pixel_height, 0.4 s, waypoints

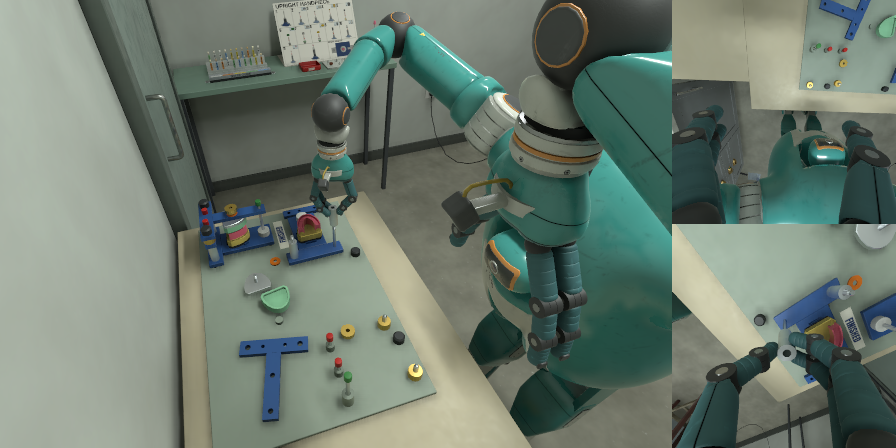R -18 561 691, 0 100 0, -98 0 20, 9, tips 0 -13 146, 12 13 147, -12 13 147. L 154 302 248, 0 100 0, -30 0 95, 126, tips 0 75 145, 12 -74 147, -12 -74 147. Base. Camera 707, -2 66 75, 100 2 0

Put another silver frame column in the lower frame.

R334213131500500500491t500510495i500491497m500492497 L499283406 B500500500
